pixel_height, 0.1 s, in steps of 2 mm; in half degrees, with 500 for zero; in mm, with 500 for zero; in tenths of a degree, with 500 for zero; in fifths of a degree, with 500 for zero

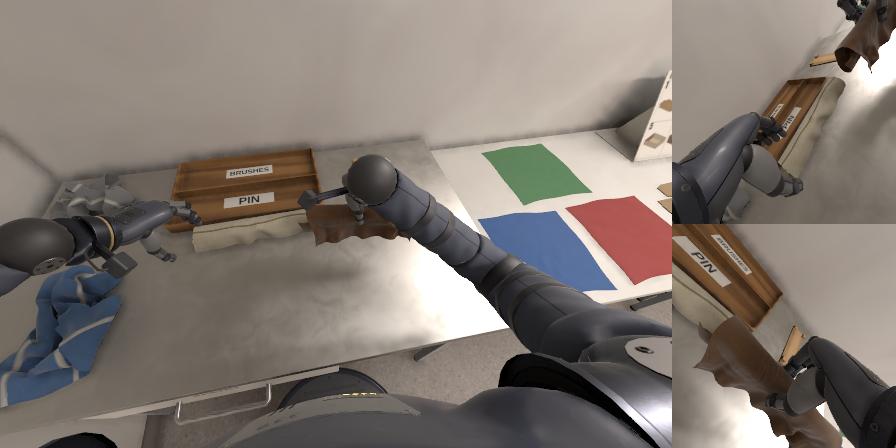R 50 467 377, 17 98 3, -20 1 98, 24, tips 18 14 126, 17 54 126, 4 52 128, -13 49 121, -28 49 109. L -318 457 290, 6 98 17, -36 18 -92, 69, tips 15 -5 125, 21 -89 126, 4 -89 125, -13 -89 122, -27 -90 109. Base. Head -9 54. Camera 1470, 0 81 58, 100 0 0

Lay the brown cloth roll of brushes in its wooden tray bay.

R357208502500500500485t498536492i503481494m501489494r501499500l500500500 L182238506500500500499t500500500i500500500m500500500r500501500l500500500 B503500515
